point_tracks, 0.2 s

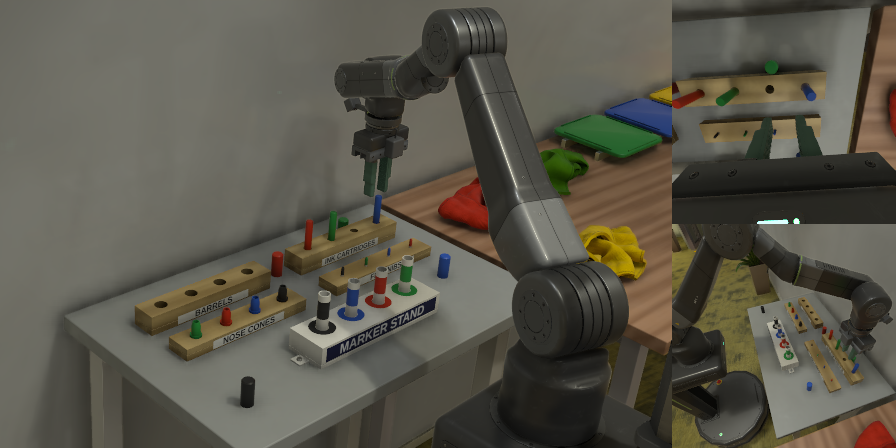R 77 -71 2017, -8 89 44, 69 -27 67, 28. Base. Camera 960, 8 -89 -44
0: (381.0, 128.3, 1.964)
1: (366.7, 189.3, 2.001)
2: (383.1, 183.2, 2.033)
base: (0.000, 0.000, 0.000)

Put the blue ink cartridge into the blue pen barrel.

0: (384.8, 125.0, 1.997)
1: (370.6, 185.0, 2.035)
2: (386.8, 178.9, 2.067)
